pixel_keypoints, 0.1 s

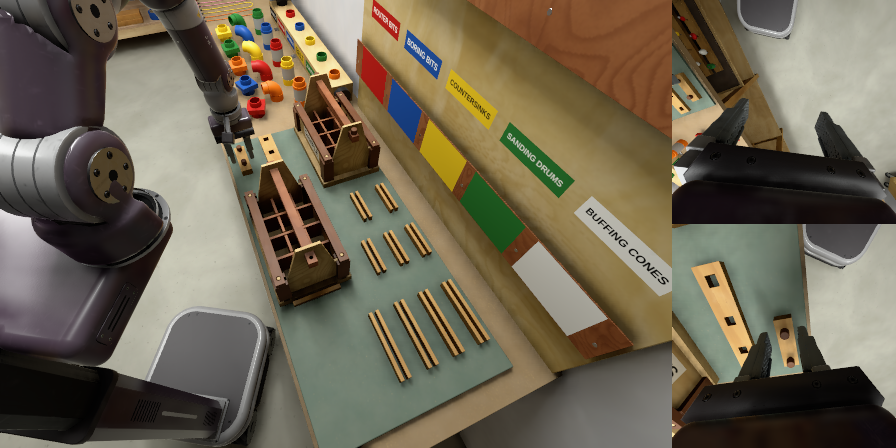R -255 -187 848, 0 55 83, -92 32 -21, 38. L -614 -286 645, 0 56 83, -99 -11 7, 94. Base. Camera 679, 0 -55 -83

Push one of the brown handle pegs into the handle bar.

R393341500 L150197500178289500228295500 B500500500
